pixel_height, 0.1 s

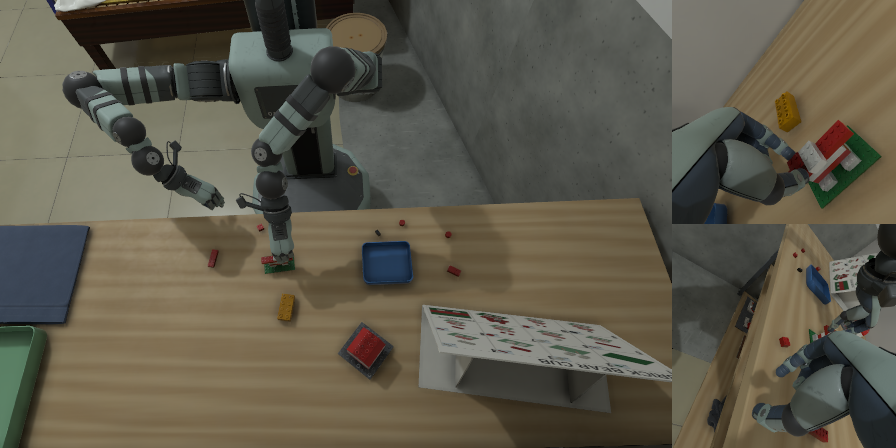R -373 976 526, 5 100 -1, 94 -5 -33, 21, tips 13 16 104, 13 63 106, 5 37 62, -9 34 55. L -178 982 374, 1 100 -6, -14 6 99, 5, tips 13 -27 104, 13 -52 105, 6 -37 56, -8 -35 50. Base. Camera 1037, -4 91 42, 100 4 0

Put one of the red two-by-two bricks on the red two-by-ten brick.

R212201062500500500501t500500500i500501500m500500500r500500500 L281254056501500500499m500500501r500500500 B500500500
